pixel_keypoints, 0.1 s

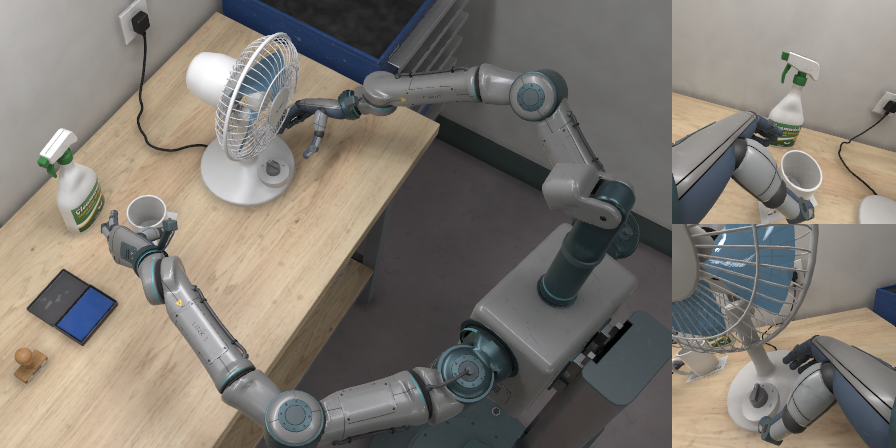R -97 -182 1775, -56 81 19, -74 -59 32, 80, tips 15 0 122, 21 94 121, 4 95 123, -13 95 119, -28 94 102. L -379 -5 1591, 10 -37 92, 99 17 -4, 93, tips 15 8 122, 21 -103 119, 4 -103 123, -12 -104 120, -28 -100 99. Camera 1517, 5 -52 -85

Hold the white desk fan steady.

R486305500t500500500l500500501 L299504498349475496294458497t500500500i500501500m500500500r500500500l500501501
